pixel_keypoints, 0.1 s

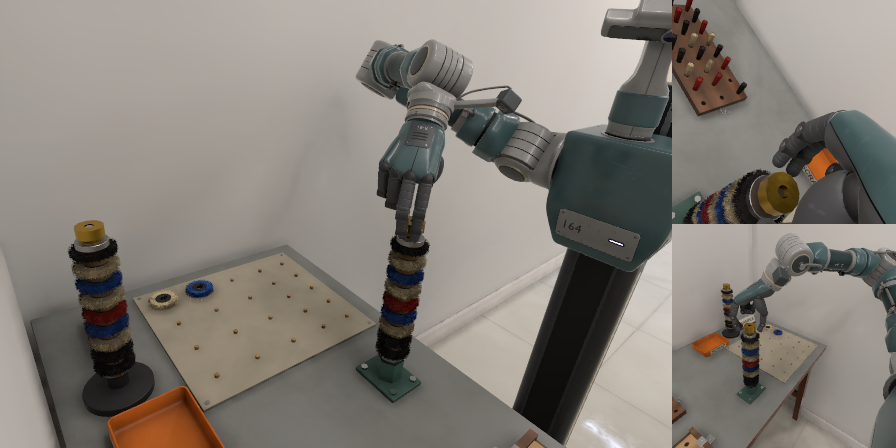R 111 -1 605, -7 90 43, -37 37 -85, 44, tips 15 17 124, 24 76 125, 7 76 125, -10 40 66, -21 39 60. Base. Camera 535, 8 -90 -43

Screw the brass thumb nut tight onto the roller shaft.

R590374500581487496571511503t500502500i500498500m500498500r500500500l501500499 B500500500
